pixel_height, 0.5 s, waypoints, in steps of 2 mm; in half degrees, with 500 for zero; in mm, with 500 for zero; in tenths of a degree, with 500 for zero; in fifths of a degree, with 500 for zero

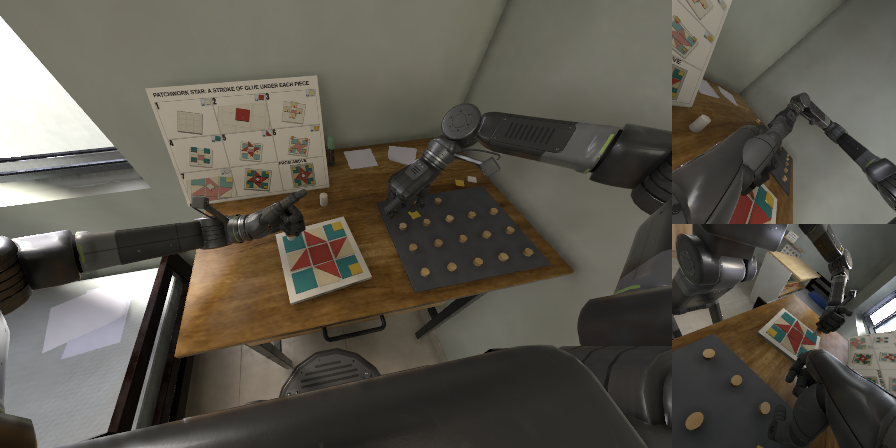R 168 428 363, 2 100 -7, -92 -1 -39, 20, tips 17 23 106, 17 71 108, 7 43 74, -10 40 66, -21 39 59. L -58 372 274, 83 -5 -56, -55 13 -83, 0, tips 54 -100 78, 23 -47 56, 6 -37 54, -12 -35 50, -28 -38 61. Base. Head -10 52. Camera 1473, 0 79 61, 100 0 0

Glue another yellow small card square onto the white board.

R416204512502496500500t500500500i500500500m500500500r500500500l500500500 L307229550500500500500t500500500i500498499m500496500r500498498l499498498 B500500500 E500499
